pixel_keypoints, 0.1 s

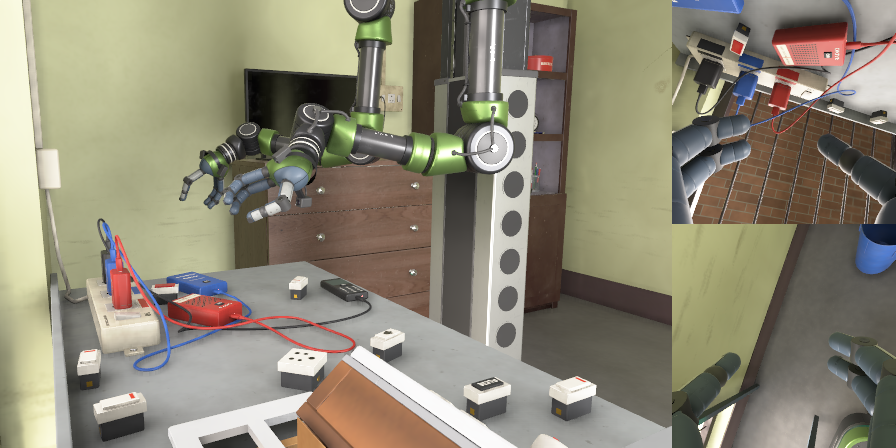R -404 -72 1534, -50 84 19, 56 15 81, 78, tips 0 -48 145, 12 47 147, -12 47 147. L -161 -19 876, -70 63 -33, 61 29 -74, 54, tips 0 36 134, 12 -35 135, -12 -35 135. Base. Camera 1003, 0 -99 -16

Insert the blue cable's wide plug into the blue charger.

R380409500349457502373466498t500500500m500501500 L487400489464493502433472498t500500500i500500500m500500500 B500500500
